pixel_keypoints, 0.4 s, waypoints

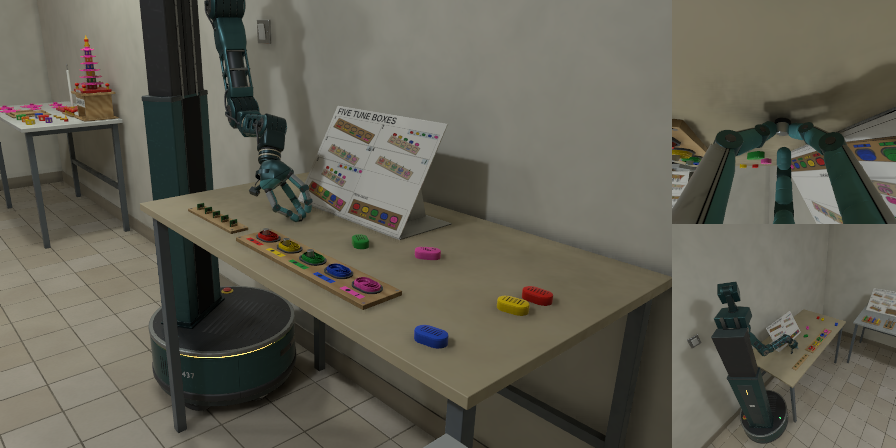R -94 -31 1549, 56 83 -1, 76 -51 41, 22, tips 0 -18 155, 12 7 155, -22 13 153. Base. Camera 495, 0 -95 -32

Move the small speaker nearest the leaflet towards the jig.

R438425500456488499471474501t500496499i502501500m499501501 B500500500
